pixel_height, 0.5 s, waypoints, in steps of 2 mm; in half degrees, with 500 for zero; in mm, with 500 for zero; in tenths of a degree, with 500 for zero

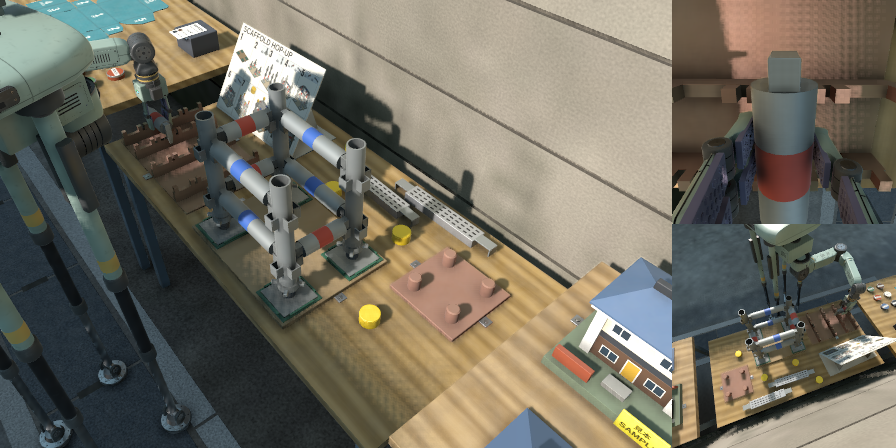R -552 1004 1506, 0 100 0, -78 0 -63, 41. Base. Camera 1770, 0 69 72, 100 0 0

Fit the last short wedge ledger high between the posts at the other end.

R157100429500500500491 B500500500
